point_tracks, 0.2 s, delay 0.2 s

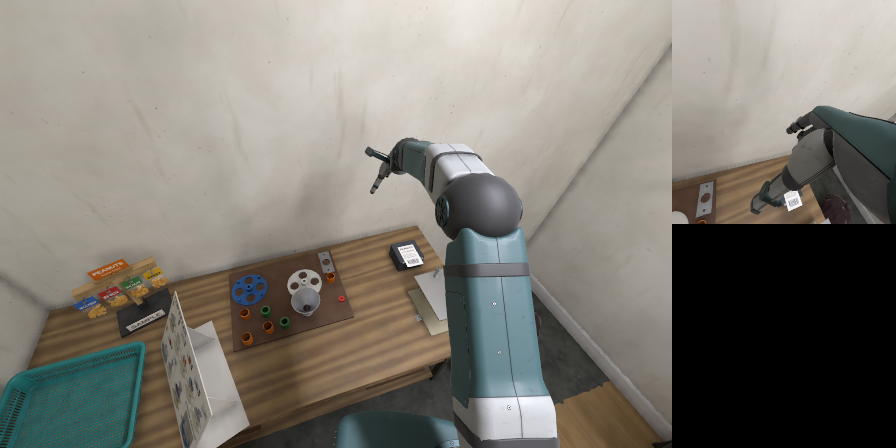R 140 -142 938, -34 53 78, 42 -65 63, 72, tips 15 -12 123, 15 105 124, 6 44 74. Base. Camera 1128, 0 -69 -72
0: (397.7, 151.7, 0.844)
1: (373.7, 186.8, 0.909)
2: (383.2, 170.8, 0.967)
3: (0.015, -0.012, 0.123)
4: (0.015, 0.105, 0.124)
5: (0.006, 0.044, 0.074)
base: (0.000, 0.000, 0.000)

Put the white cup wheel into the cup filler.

0: (397.7, 151.7, 0.844)
1: (373.7, 186.8, 0.909)
2: (383.3, 170.8, 0.966)
3: (0.015, -0.012, 0.124)
5: (0.006, 0.043, 0.075)
base: (0.000, 0.000, 0.181)
